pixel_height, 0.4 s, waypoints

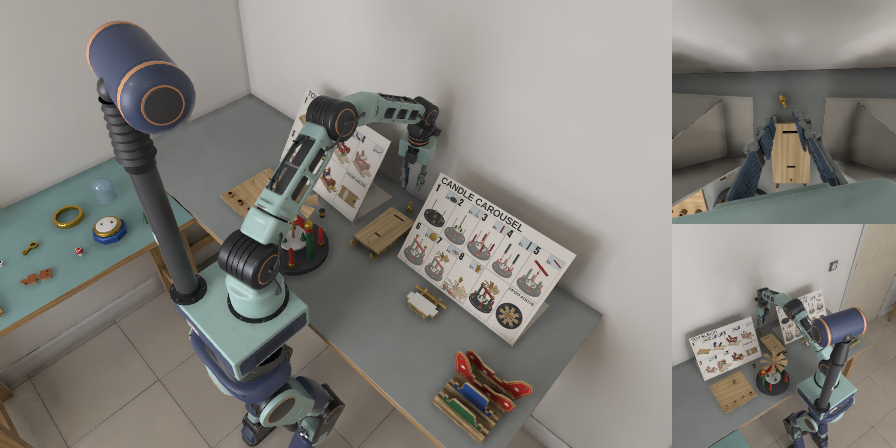R 249 1007 1129, 2 100 6, 85 1 -53, 34. Base. Camera 1148, 0 73 69, 100 0 0

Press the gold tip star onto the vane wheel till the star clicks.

R411195070502477497500
